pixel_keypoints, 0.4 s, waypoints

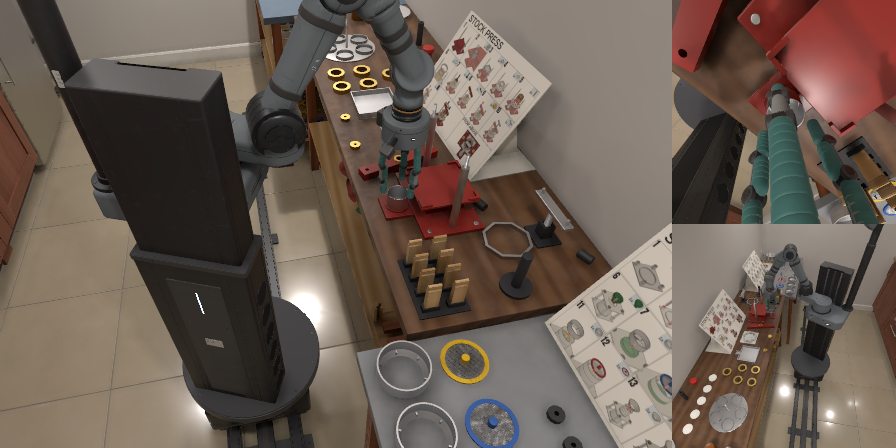R 150 -93 1164, 1 70 72, 98 -16 15, 59. Base. Camera 1648, -1 -69 -72

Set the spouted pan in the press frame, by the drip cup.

R548314580537378574551371576 B500500500
